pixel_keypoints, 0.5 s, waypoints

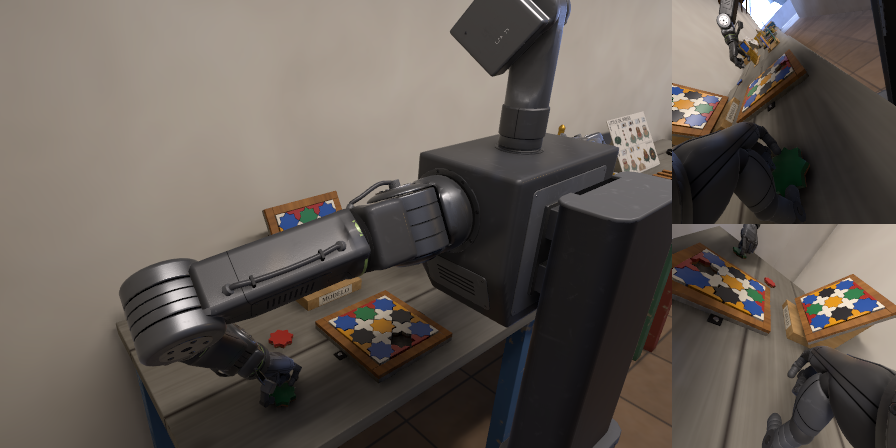R 268 103 1286, 1 91 41, -99 5 -10, 31, tips 13 9 92, 13 70 92, 6 36 62, -8 34 56, -18 33 50. L -109 339 906, 0 91 42, -60 34 -72, 27, tips 13 -13 91, 13 -68 92, 5 -36 61, -8 -34 54, -18 -33 48. Base. Camera 695, 0 -91 -41

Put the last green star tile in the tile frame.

R597495500601552500586554501t500501499i500500500m500500500r500500499l500500500 L467640511464720515474707503t500493499i501507498m500500495r500500497l501500498 B500500500
